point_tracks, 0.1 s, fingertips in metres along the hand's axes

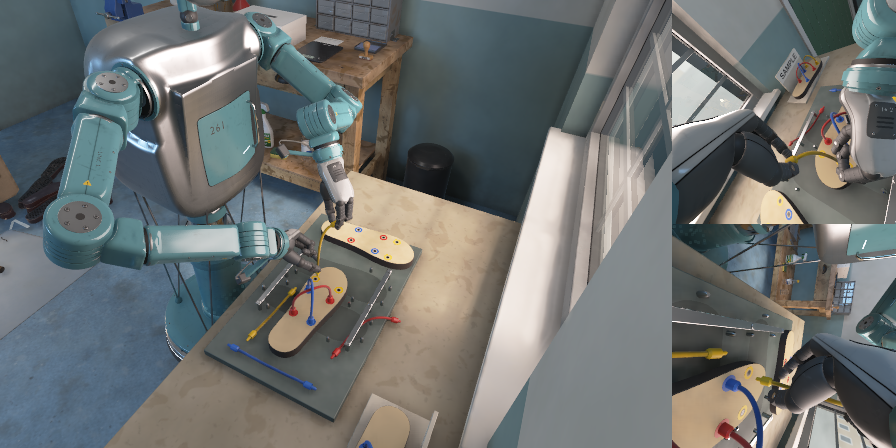R -47 89 994, 68 56 47, -6 -60 80, 10, tips 15 30 124, 15 66 126, 6 44 74. L -1 -6 946, -3 75 66, -55 -56 62, 2, tips 15 -34 124, 16 -58 126, 6 -44 68. Base. Camera 817, 3 -76 -65
0: (276.0, 233.0, 0.937)
1: (314.7, 265.9, 0.982)
2: (314.5, 257.3, 1.005)
3 thumb: (0.015, 0.030, 0.124)
4 index: (0.015, 0.066, 0.126)
5 middle: (0.006, 0.044, 0.074)
10: (336.4, 175.3, 0.868)
11: (331.8, 217.6, 0.953)
12: (337.1, 223.1, 0.940)
13 thumb: (0.015, -0.034, 0.124)
14 index: (0.016, -0.058, 0.126)
15 middle: (0.006, -0.044, 0.068)
base: (0.000, 0.000, 0.000)

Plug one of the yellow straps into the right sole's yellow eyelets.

0: (277.4, 234.1, 0.939)
1: (315.9, 267.1, 0.983)
2: (315.6, 258.4, 1.007)
4 index: (0.016, 0.067, 0.126)
5 middle: (0.006, 0.044, 0.075)
10: (336.5, 175.4, 0.868)
11: (331.9, 217.9, 0.953)
12: (336.9, 222.9, 0.941)
13 thumb: (0.015, -0.039, 0.123)
14 index: (0.017, -0.053, 0.125)
